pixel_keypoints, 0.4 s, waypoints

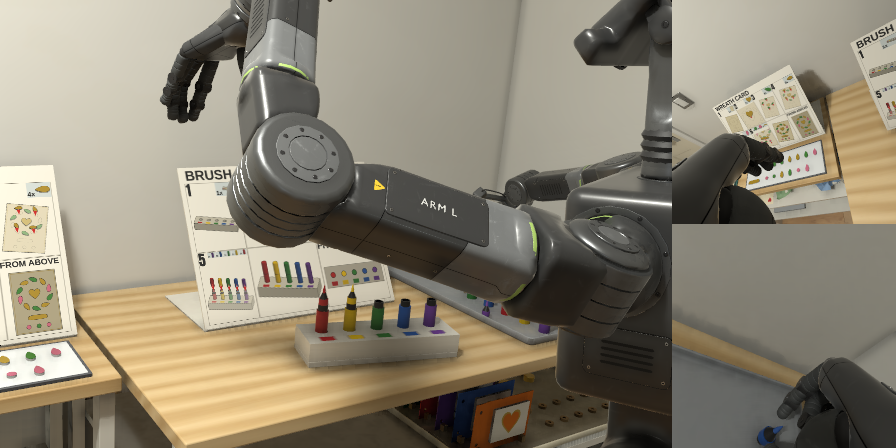R 367 58 1912, -11 92 37, -22 -39 89, 14, tips 15 26 124, 16 67 125, 6 44 74, -10 41 66, -22 38 59. L -142 -133 975, -8 97 25, 81 21 -55, 96, tips 15 12 123, 21 -106 124, 4 -106 125, -13 -107 122, -28 -104 102. Base. Camera 543, 8 -97 -25

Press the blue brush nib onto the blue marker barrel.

R655477502648548504644540500t500504500i500495500m500500500r500500500l501500499 L391194500 B500500500
